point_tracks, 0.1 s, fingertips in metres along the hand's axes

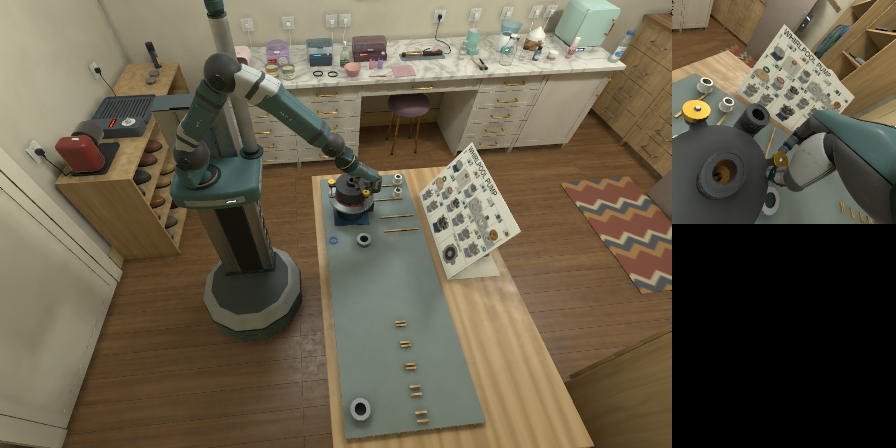R 106 -115 1181, 1 63 78, 99 8 -7, 12, tips 18 28 124, 15 67 126, 7 44 70. Base. Camera 1921, 0 -63 -78
0: (367.2, 164.9, 1.087)
1: (360.3, 190.3, 1.182)
2: (369.4, 191.0, 1.179)
3 thumb: (0.018, 0.028, 0.124)
4 index: (0.015, 0.067, 0.126)
5 middle: (0.007, 0.044, 0.070)
base: (0.000, 0.000, 0.000)

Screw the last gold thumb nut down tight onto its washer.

0: (367.1, 165.3, 1.086)
1: (359.6, 190.6, 1.181)
2: (369.9, 191.4, 1.178)
3 thumb: (0.010, 0.025, 0.124)
4 index: (0.021, 0.068, 0.126)
5 middle: (0.007, 0.044, 0.069)
base: (0.000, 0.000, -0.001)
